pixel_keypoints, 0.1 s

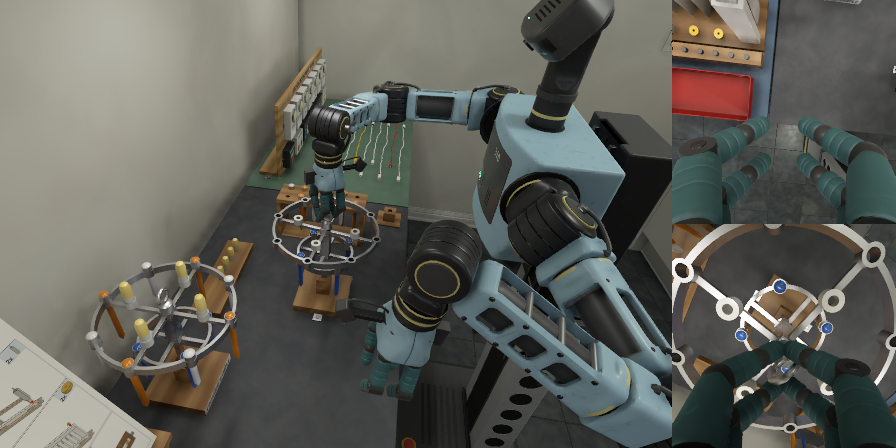R -22 -26 957, -4 79 61, 40 58 -72, 0, tips 19 -6 130, 19 7 130, -19 6 130, -19 -7 130. L 60 204 561, -24 75 62, 7 -62 78, 23, tips 18 19 131, 19 -19 131, -19 -19 131, -19 20 131. Base. Camera 854, 4 -79 -61

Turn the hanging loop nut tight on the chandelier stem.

R491411495488475496492482496t500502499i500498499m500496499r500503499 L573641500542697503543743497t500500500i500500500m500500500r500500500 B500500500
